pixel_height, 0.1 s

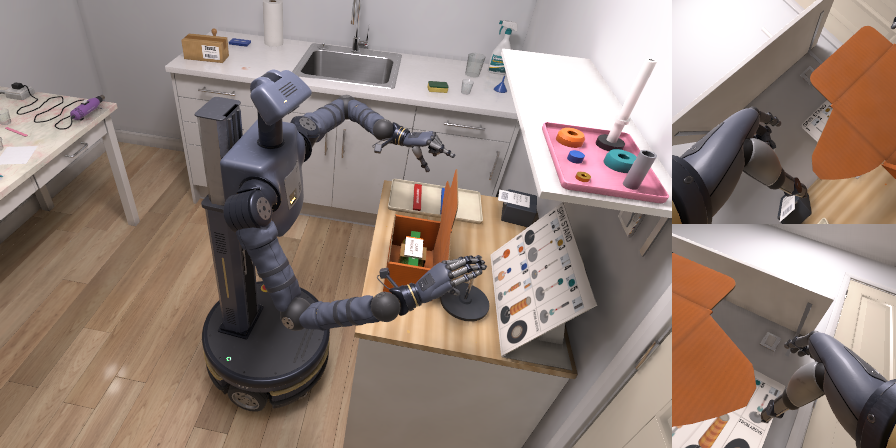R 379 827 807, 94 26 24, 25 -97 6, 96, tips 15 -12 123, 21 106 124, 4 106 125, -13 107 122, -28 104 102. L 387 792 1292, 71 62 -33, -48 77 42, 71, tips 15 12 123, 15 -105 124, 7 -44 74, -10 -40 66, -22 -39 59. Base. Camera 1079, 4 64 77, 100 -6 0

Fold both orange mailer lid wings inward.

R465276251500500500500 L447164276487507486500t500499501i500500500m500500500r500500500l500500500 B500500500
